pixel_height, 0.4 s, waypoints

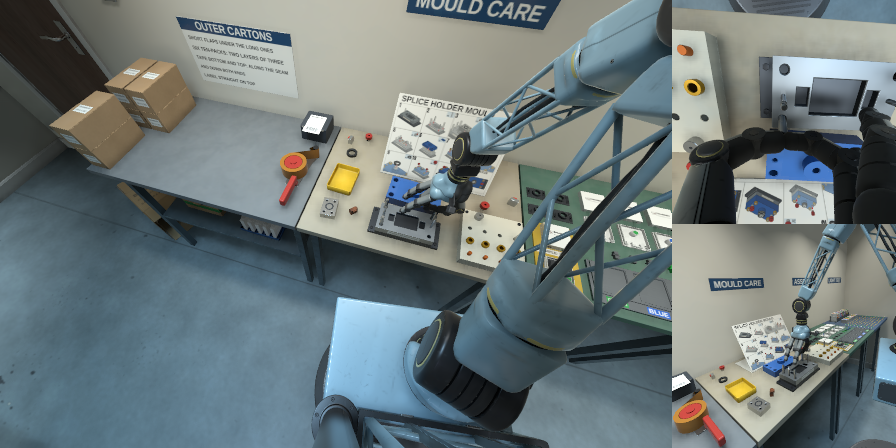R 338 728 494, -2 100 2, -95 -2 30, 0, tips 0 -10 152, 30 104 172, 0 7 154, -30 105 171. Base. Camera 788, 0 85 52, 100 0 0

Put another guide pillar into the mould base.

R436208072500500501502t500489506i500514490m500509504r500515489 B500500500
